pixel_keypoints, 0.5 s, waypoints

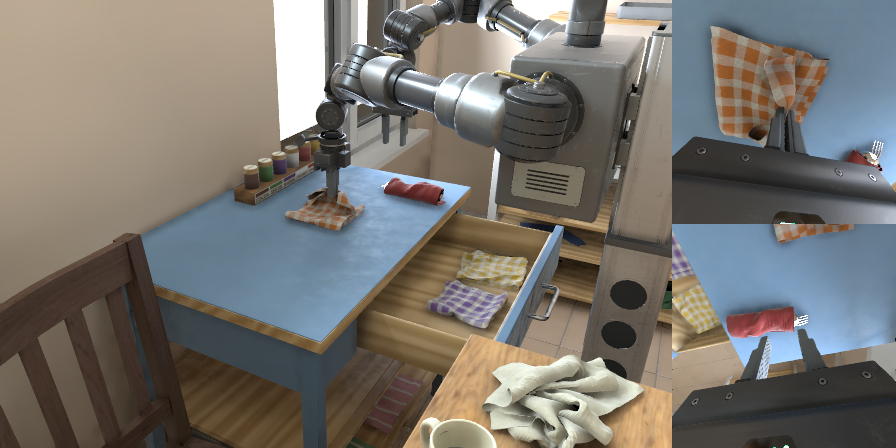R 156 -224 1563, 1 90 43, -87 -20 45, 38. L -8 -83 1516, 1 90 43, 49 -38 78, 3. Base. Camera 1385, -1 -90 -43

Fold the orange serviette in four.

R558307500 L496394509508443530495464510 B500500500
